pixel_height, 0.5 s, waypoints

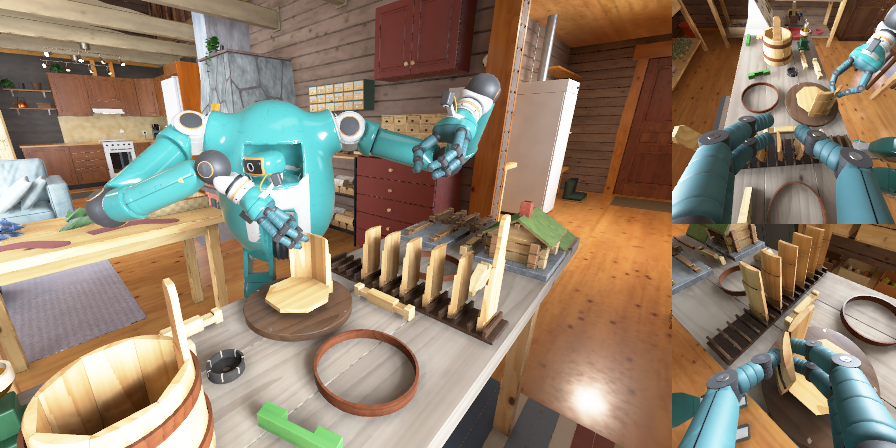R -82 238 629, 75 65 -9, -8 -4 -100, 4, tips 0 -10 144, 12 12 146, -12 12 146. L 182 86 622, -60 64 -48, -62 1 78, 22, tips 0 20 145, 12 -19 147, -12 -19 147. Base. Camera 364, 0 31 95, 100 1 0

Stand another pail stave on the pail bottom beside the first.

R299238126497500500496t500527484i500476488m500477489 L426166278500500500501t500500501i500500500m500500500 B500500500
